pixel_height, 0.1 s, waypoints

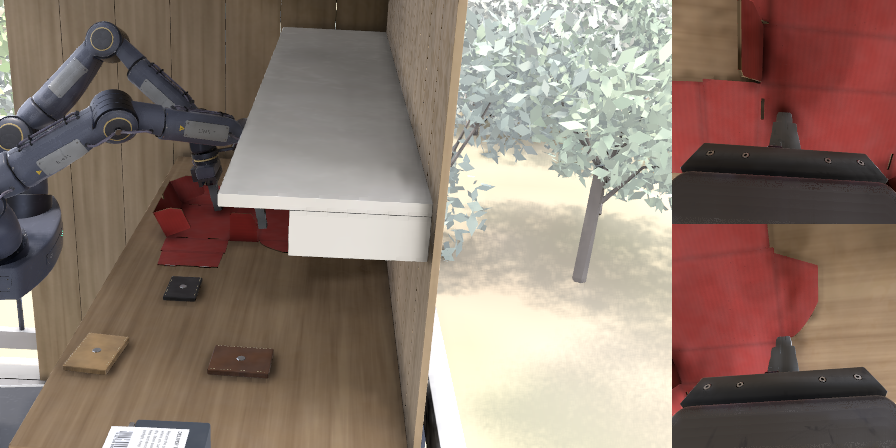R -139 787 1904, 16 99 1, -1 1 -100, 0. L -271 820 2091, 23 97 -4, -1 -3 -100, 0. Base. Camera 836, 2 38 93, 100 -5 0

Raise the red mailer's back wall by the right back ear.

R247211078499500493500 L216210001499500500501 B500500500
